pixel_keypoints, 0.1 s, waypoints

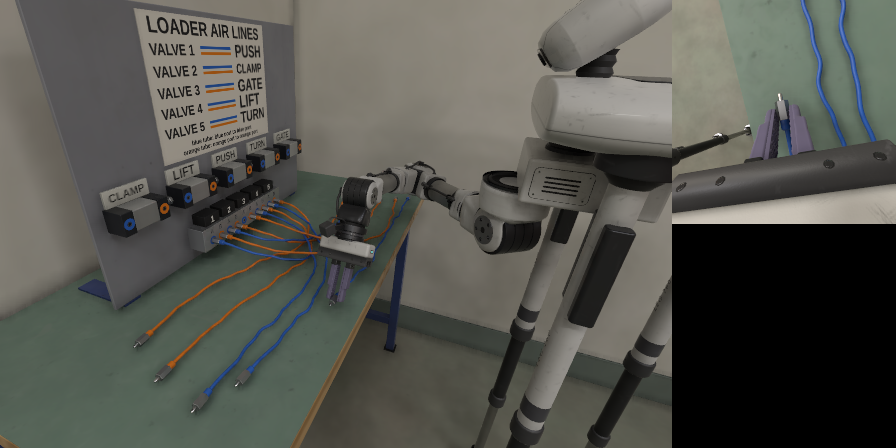R 0 151 750, -23 97 -3, -90 -20 39, 14. Base. Camera 503, 2 -90 -44

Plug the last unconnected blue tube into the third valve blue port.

R508502504496584511488579506 B500500500
